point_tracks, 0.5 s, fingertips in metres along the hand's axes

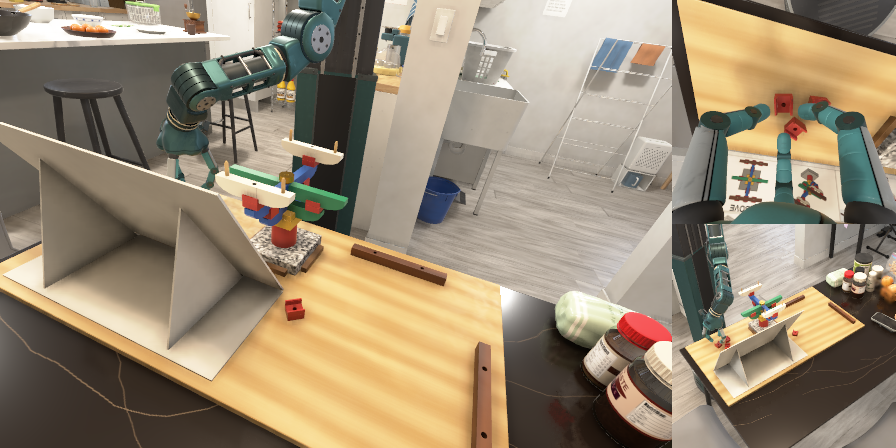R -333 -81 750, -12 84 53, 77 42 -48, 39, tips 0 -28 152, 24 14 152, -24 14 152. Base. Camera 444, 12 -84 -54
0: (181.5, 135.7, 0.686)
1: (181.3, 182.7, 0.764)
2: (195.8, 192.2, 0.736)
3 thumb: (0.000, -0.028, 0.152)
4 index: (0.024, 0.014, 0.152)
5 middle: (-0.024, 0.014, 0.152)
base: (0.000, 0.000, 0.000)

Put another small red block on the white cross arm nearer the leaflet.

0: (182.8, 145.4, 0.698)
1: (182.4, 190.7, 0.776)
2: (196.6, 200.4, 0.748)
